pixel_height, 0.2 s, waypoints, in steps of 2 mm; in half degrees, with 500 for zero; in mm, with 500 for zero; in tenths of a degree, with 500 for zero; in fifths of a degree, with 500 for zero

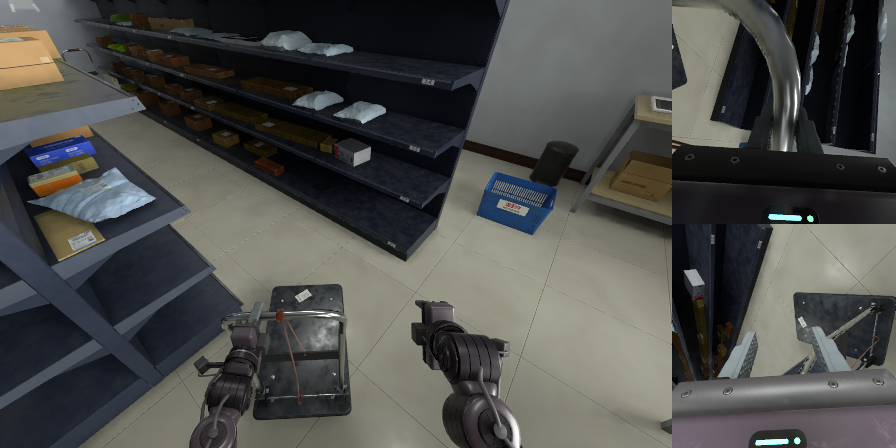R 189 544 314, 0 71 70, 0 70 -71, 60. L -198 619 382, 1 18 98, 0 -98 18, 23. Base. Head 0 40. Camera 1416, 0 65 76, 100 0 0

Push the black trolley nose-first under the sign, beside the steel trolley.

R420319436501500500500 L258310399501500502477 B546386570 E500498
